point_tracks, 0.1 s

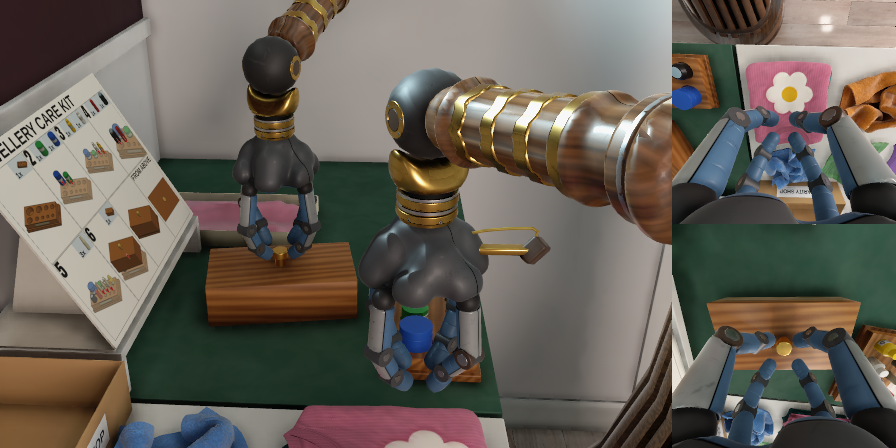R -89 28 1174, 1 90 44, 77 28 -58, 43, tips 0 -31 179, 30 0 179, 0 31 179, -31 0 179. L 90 153 797, 1 90 44, 67 32 -67, 27, tips 0 24 179, 24 0 179, 0 -23 179, -23 -1 179. Base. Camera 652, -1 -90 -44
0: (275.6, 170.4, 1.121)
1: (264.9, 234.8, 1.192)
2: (293.3, 246.4, 1.156)
3: (0.000, -0.031, 0.179)
4: (0.030, 0.000, 0.179)
5: (0.000, 0.031, 0.179)
6: (-0.031, 0.000, 0.179)
10: (422.8, 267.8, 0.744)
11: (434.8, 374.5, 0.781)
12: (402.0, 354.7, 0.813)
13: (0.000, 0.024, 0.179)
14: (0.024, 0.000, 0.179)
15: (0.000, -0.023, 0.179)
16: (-0.023, -0.001, 0.179)
base: (0.000, 0.000, 0.000)

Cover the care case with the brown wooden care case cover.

0: (276.2, 173.3, 1.123)
1: (265.4, 237.4, 1.194)
2: (293.9, 249.1, 1.158)
5: (0.000, 0.032, 0.179)
10: (422.8, 267.8, 0.744)
11: (434.9, 374.6, 0.781)
12: (402.0, 354.8, 0.813)
13: (0.000, 0.023, 0.179)
14: (0.023, 0.000, 0.179)
15: (0.000, -0.024, 0.179)
